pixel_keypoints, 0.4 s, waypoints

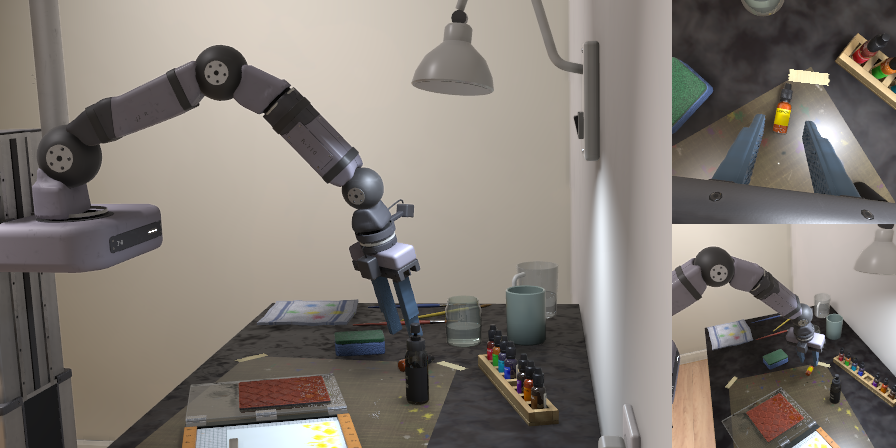R 122 186 1673, 28 90 33, 59 11 -80, 45. Camera 524, -5 -99 -15

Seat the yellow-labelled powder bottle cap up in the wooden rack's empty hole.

R550568499557651499581662499
